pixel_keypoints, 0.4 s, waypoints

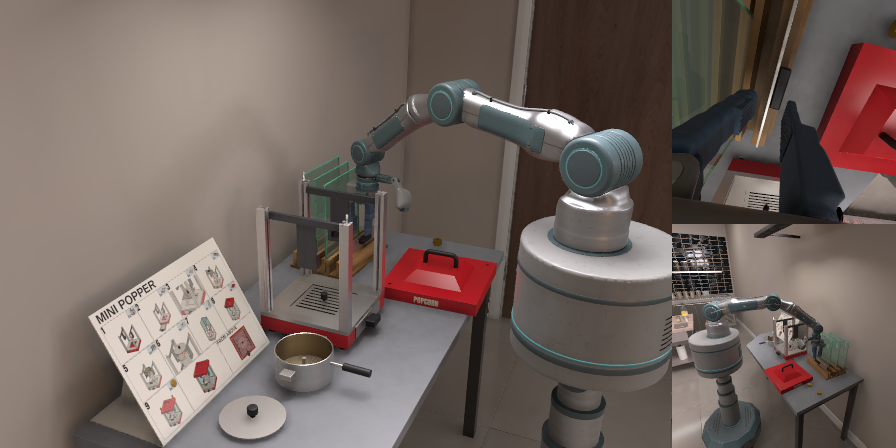R 91 19 2110, 0 92 39, 88 19 -44, 34. Base. Camera 959, 0 -92 -39

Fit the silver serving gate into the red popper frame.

R529468507 B500500500
